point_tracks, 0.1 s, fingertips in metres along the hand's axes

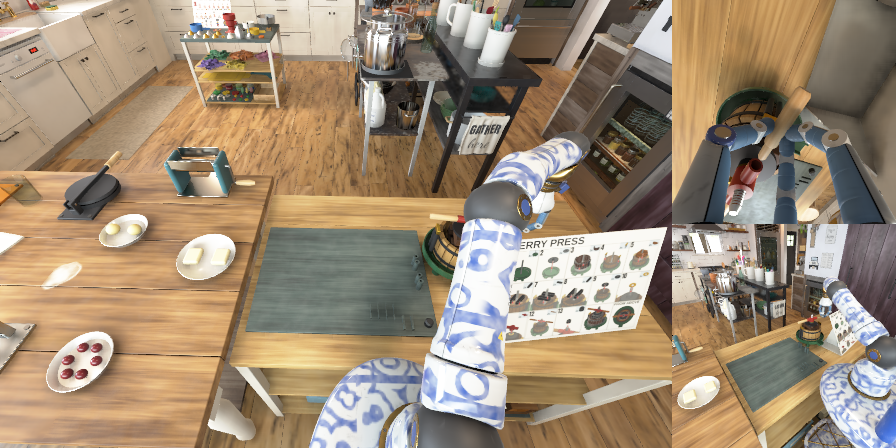R 507 6 807, 1 68 74, -17 73 -67, 8, tips 0 -20 146, 6 6 142, -4 6 143. Base. Camera 796, 0 -68 -74
0: (535.8, 193.2, 0.719)
1: (512.9, 221.6, 0.817)
2: (515.4, 228.9, 0.798)
3 thumb: (0.000, -0.020, 0.146)
4 index: (0.006, 0.006, 0.142)
5 middle: (-0.004, 0.006, 0.143)
base: (0.000, 0.000, 0.000)

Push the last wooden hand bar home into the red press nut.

0: (534.9, 193.1, 0.719)
1: (511.4, 219.8, 0.821)
2: (514.9, 230.5, 0.793)
3 thumb: (0.000, 0.008, 0.129)
4 index: (-0.019, -0.011, 0.119)
5 middle: (0.022, -0.013, 0.117)
